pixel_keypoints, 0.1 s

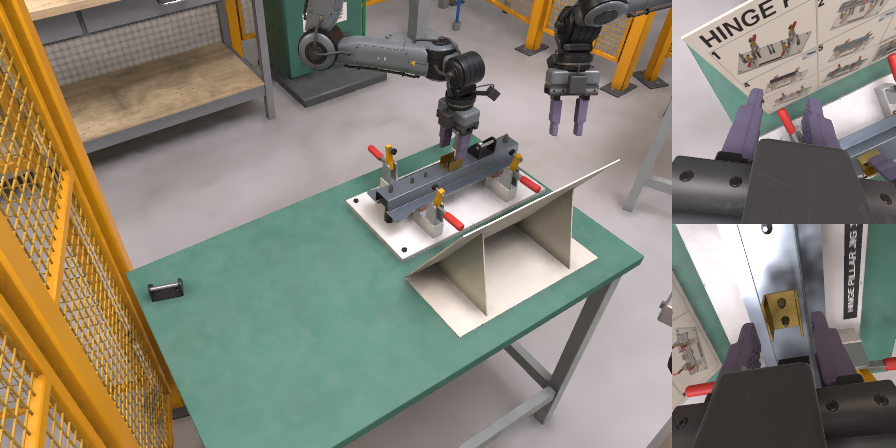R 286 -186 1374, 2 72 69, -52 -58 62, 49. L 484 -200 1182, 2 93 36, -99 -1 10, 38. Base. Camera 986, -2 -72 -69

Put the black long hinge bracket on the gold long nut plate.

R621322500624396500606375500 L734270500 B500499501
